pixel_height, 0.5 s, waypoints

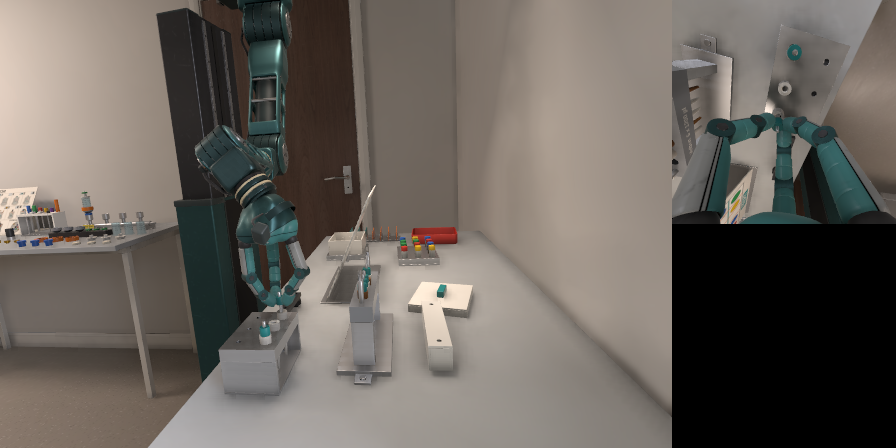R -113 212 570, 0 100 0, -91 0 42, 6, tips 0 -21 151, 5 3 154, -6 3 153. Base. Camera 317, -1 18 98, 100 7 0

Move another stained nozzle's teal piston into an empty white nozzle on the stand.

R275300095500500500502t500502497i490495492m510495492 B500500500
